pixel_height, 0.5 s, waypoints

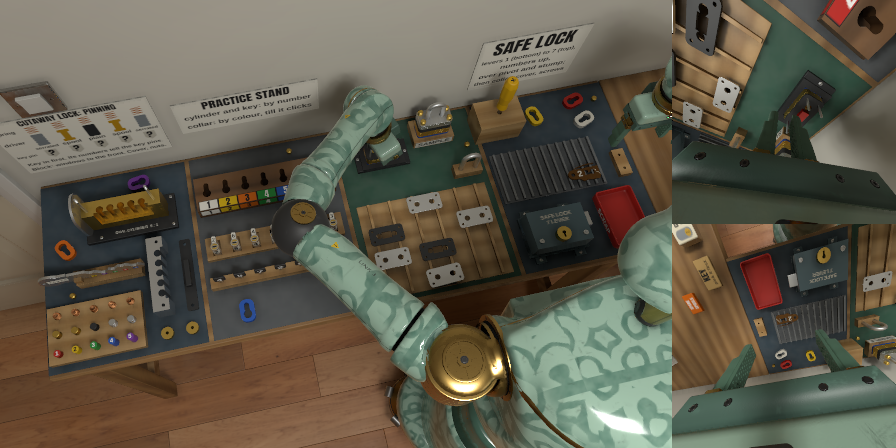R 568 1010 568, 1 100 1, -98 1 -21, 84. L 98 1163 611, 20 98 9, -51 3 86, 18. Base. Camera 1258, 0 93 36, 100 0 0

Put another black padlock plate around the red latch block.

R637134248500500500500 L384173087493458504568 B500500500
